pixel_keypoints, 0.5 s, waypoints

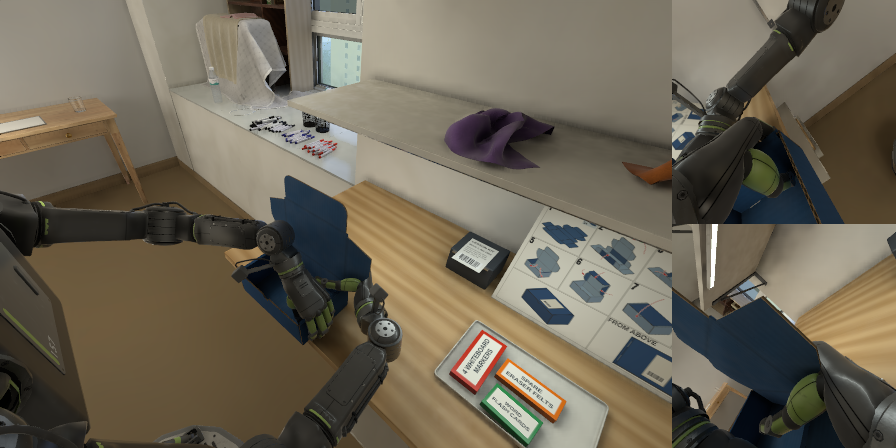R -10 106 763, -83 -29 48, 56 -50 67, 96, tips 17 -7 123, 21 106 124, 4 106 125, -13 107 121, -28 104 102. L -66 237 712, 2 81 59, -66 -43 61, 26, tips 16 -27 124, 21 -68 125, 4 -68 125, -13 -67 121, -28 -67 109. Base. Camera 1518, 1 -79 -61

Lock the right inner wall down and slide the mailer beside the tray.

R539591501481585501508543501t499500500i500500500m500500500r500500500l500500500 L472612486469652489475667504t500485496i500507499m500501500r500501500l500500500 B500500500
